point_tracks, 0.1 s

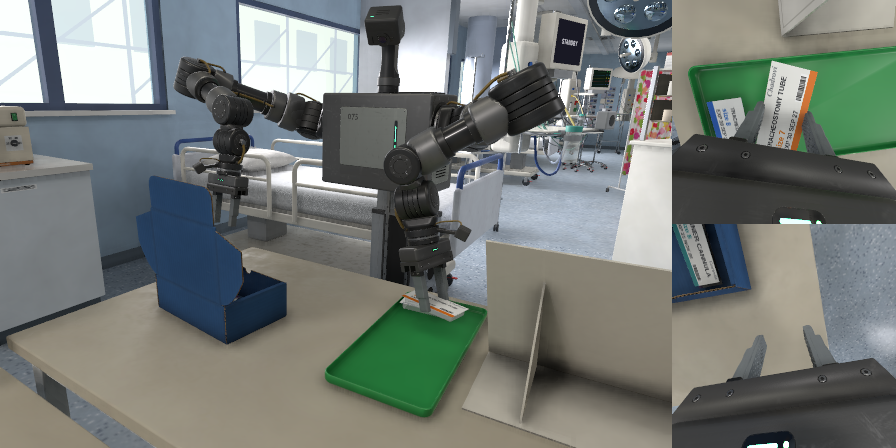R -299 -11 1197, -12 98 13, -82 -17 55, 52. L 199 157 904, 18 98 5, -75 17 -64, 51. Base. Camera 459, 2 -96 -27
0: (227.5, 174.3, 1.181)
1: (232.7, 221.2, 1.177)
2: (214.4, 216.7, 1.216)
10: (423.3, 242.3, 0.898)
11: (422.3, 305.5, 0.881)
12: (443.7, 295.8, 0.926)
base: (0.000, 0.000, 0.000)

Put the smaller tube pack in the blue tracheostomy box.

0: (227.6, 174.2, 1.182)
1: (232.7, 221.2, 1.177)
2: (214.4, 216.7, 1.217)
10: (418.3, 241.1, 0.896)
11: (417.2, 303.5, 0.882)
12: (437.2, 296.3, 0.917)
